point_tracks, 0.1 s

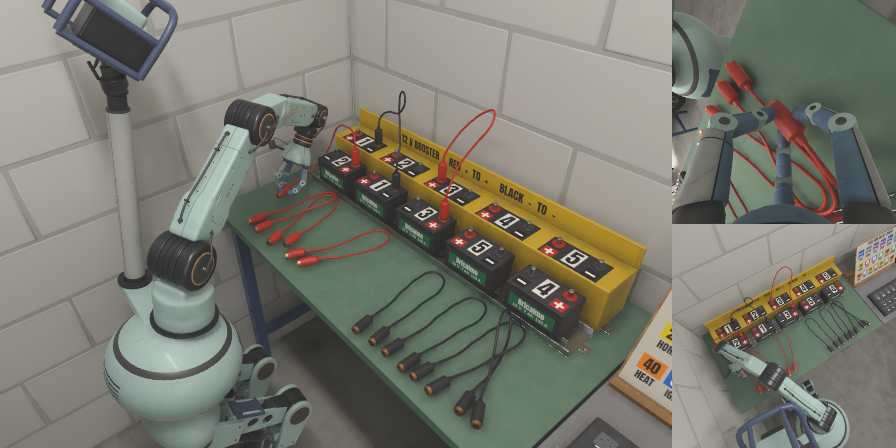R -163 -112 1643, -36 91 20, 62 7 78, 22, tips 0 -19 146, 17 9 145, -16 9 145. Base. Camera 949, -5 -79 -61
0: (296.9, 152.5, 1.619)
1: (279.2, 187.0, 1.627)
2: (288.4, 188.6, 1.660)
3: (0.000, -0.019, 0.146)
4: (0.017, 0.009, 0.145)
5: (-0.016, 0.009, 0.145)
base: (0.000, 0.000, 0.000)

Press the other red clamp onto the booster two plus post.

0: (297.5, 139.5, 1.561)
1: (286.1, 176.9, 1.592)
2: (292.6, 176.5, 1.612)
3: (0.000, 0.001, 0.135)
4: (-0.007, -0.004, 0.130)
5: (0.009, -0.005, 0.129)
